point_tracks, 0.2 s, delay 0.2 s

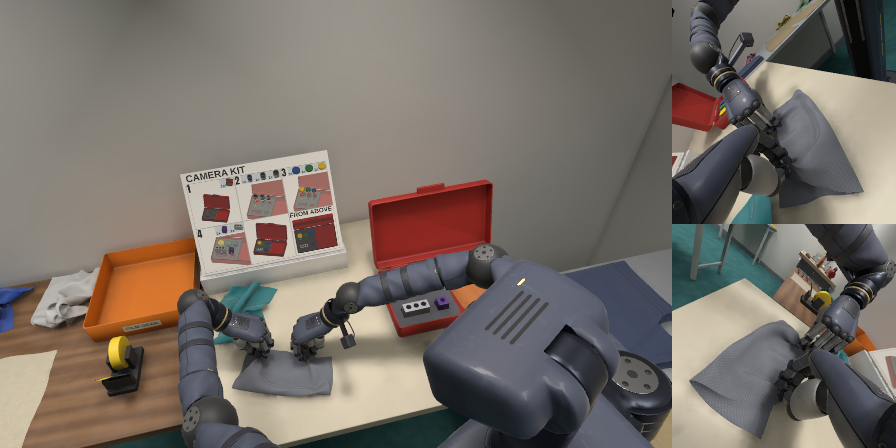R -69 336 1105, -1 77 64, -99 6 -9, 0, tips 16 49 119, 23 58 124, 4 53 122, -13 54 121, -28 56 109. L -198 333 1097, 13 76 64, -99 10 9, 0, tips 14 -47 121, 20 -59 125, 4 -55 123, -13 -52 122, -28 -54 109. Base. Camera 977, -7 -76 -64
0: (306.6, 325.3, 1.028)
1: (311.9, 353.8, 1.105)
2: (304.0, 354.5, 1.104)
3: (0.016, 0.049, 0.119)
4: (0.023, 0.058, 0.124)
5: (0.004, 0.053, 0.122)
6: (-0.013, 0.054, 0.121)
7: (-0.028, 0.056, 0.109)
10: (244.5, 325.1, 1.021)
11: (253.3, 354.0, 1.098)
12: (260.9, 353.4, 1.097)
13: (0.014, -0.047, 0.121)
14: (0.020, -0.059, 0.125)
15: (0.004, -0.055, 0.123)
16: (-0.013, -0.052, 0.122)
17: (-0.028, -0.054, 0.109)
base: (0.000, 0.000, 0.000)

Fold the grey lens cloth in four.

0: (306.9, 326.2, 1.030)
1: (312.5, 354.6, 1.107)
2: (304.7, 355.3, 1.106)
3: (0.019, 0.070, 0.109)
4: (0.020, 0.039, 0.118)
5: (0.005, 0.048, 0.121)
6: (-0.013, 0.053, 0.121)
7: (-0.028, 0.055, 0.109)
10: (244.5, 325.0, 1.022)
11: (253.2, 353.9, 1.099)
12: (260.9, 353.4, 1.097)
13: (0.019, -0.069, 0.108)
14: (0.020, -0.040, 0.117)
15: (0.004, -0.049, 0.121)
